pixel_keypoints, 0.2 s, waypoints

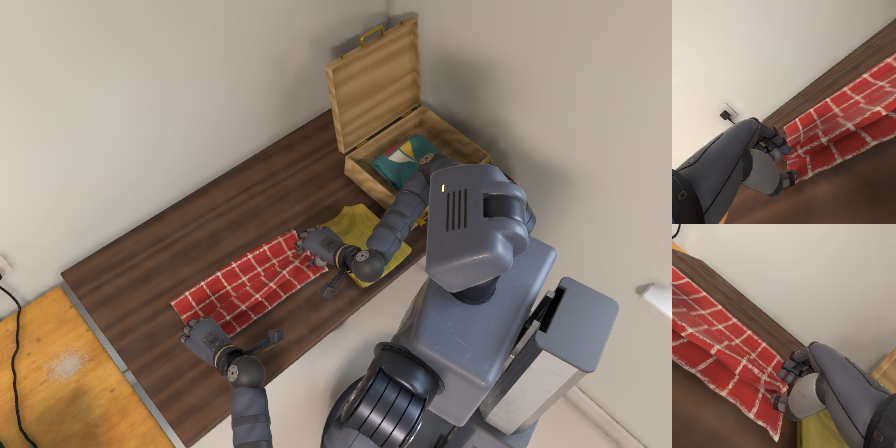R -72 78 1449, -33 28 90, -65 -76 0, 24, tips 15 27 125, 21 66 125, 4 66 126, -12 66 121, -28 69 109. L -291 256 1316, -32 27 91, 63 78 -1, 25, tips 15 -27 125, 21 -67 125, 4 -67 125, -12 -67 122, -28 -68 109. Base. Camera 1266, 4 -57 -82

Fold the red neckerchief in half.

R484525499477556498464532499t500492500i500508500m500508500r500509500l500508500 L376656498378680497363651498t500509500i500491500m500491500r500491500l500490500
